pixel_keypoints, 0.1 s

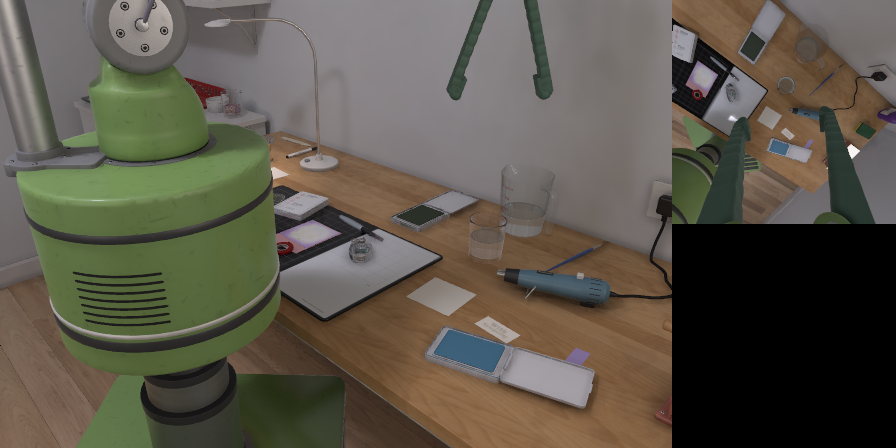R 303 -246 1068, 2 90 44, 100 0 -6, 140. Camera 1385, -2 -90 -44

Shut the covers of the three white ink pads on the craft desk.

hold
